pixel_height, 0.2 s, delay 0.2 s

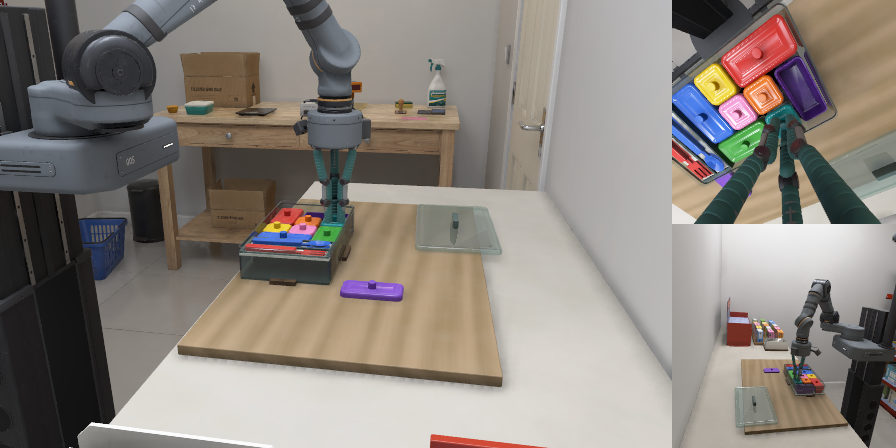R -3 334 1029, 0 100 1, -1 -1 100, 11. Base. Camera 409, 0 33 95, 100 0 0

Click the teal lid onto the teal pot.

R333215072500500500489 B500500500
